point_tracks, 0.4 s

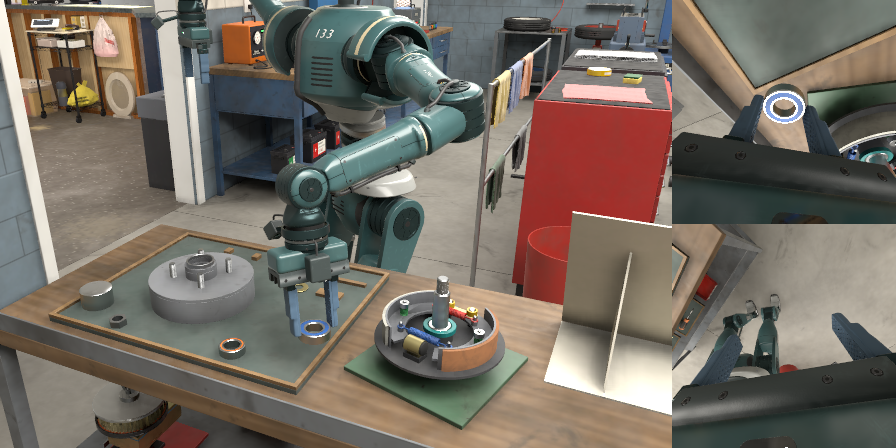R -357 -382 1572, 0 92 39, -51 -33 79, 110. L -33 148 921, 8 97 24, 90 -17 41, 49. Base. Camera 1444, 0 -92 -39
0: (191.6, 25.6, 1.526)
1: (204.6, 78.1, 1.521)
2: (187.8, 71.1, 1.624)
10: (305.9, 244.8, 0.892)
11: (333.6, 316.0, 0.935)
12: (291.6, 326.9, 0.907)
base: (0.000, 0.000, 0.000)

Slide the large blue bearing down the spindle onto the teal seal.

10: (361.6, 209.2, 0.878)
11: (384.4, 283.6, 0.919)
12: (349.5, 292.6, 0.893)
